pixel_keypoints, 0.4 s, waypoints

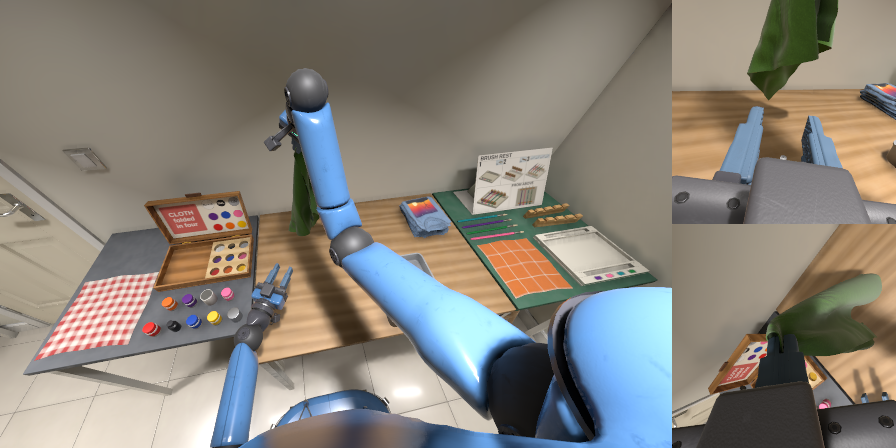R -104 -217 625, -23 10 97, 79 60 12, 2. L -180 157 764, 28 -71 65, 96 20 -19, 38. Base. Camera 845, 0 -68 -74

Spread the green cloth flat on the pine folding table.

R465349499460380500464386498 L430616499455570500439564500 B500500500
